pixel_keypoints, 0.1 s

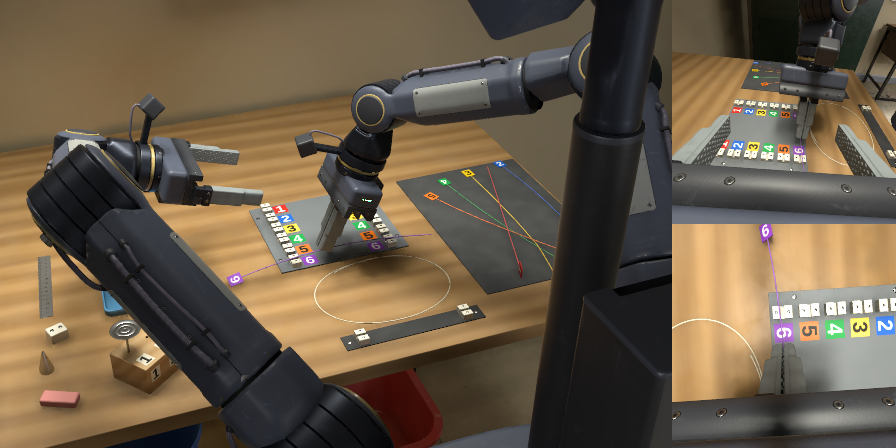R -14 25 1380, -35 83 44, -35 -55 76, 1. L -133 -66 1322, 90 7 44, 35 51 -79, 110. Base. Camera 807, -1 -84 -55

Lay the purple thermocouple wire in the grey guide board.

R517419502492531501486516503 L322416500 B500500500
